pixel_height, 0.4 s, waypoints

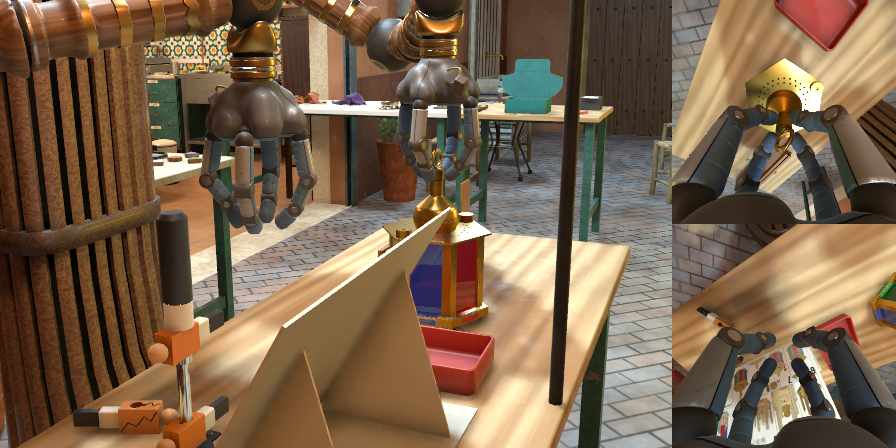R -107 236 993, 0 100 0, 99 0 -16, 40, tips 0 -30 179, 30 0 179, 0 30 179, -30 0 179. L 163 220 1238, 0 100 0, -57 0 -82, 31, tips 0 26 179, 25 0 179, 0 -25 179, -25 0 179. Base. Camera 474, 0 24 97, 100 2 0

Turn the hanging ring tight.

R259214238500500500501t500500500i500500500m500500500r501500500 L436168253499485500499t500499500i500500500m500500500r500500500 B500500500
